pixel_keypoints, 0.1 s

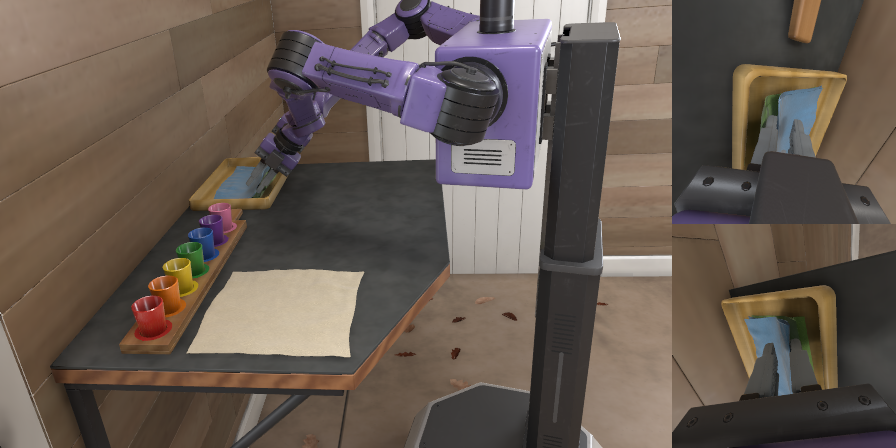R -173 -174 1586, -60 68 41, 79 59 17, 19. L -195 -99 1427, -60 68 41, -79 -59 -18, 19. Base. Camera 540, -8 -90 -42

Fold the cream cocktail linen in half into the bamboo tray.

R464348497433391497444404497 L450379496 B500500500
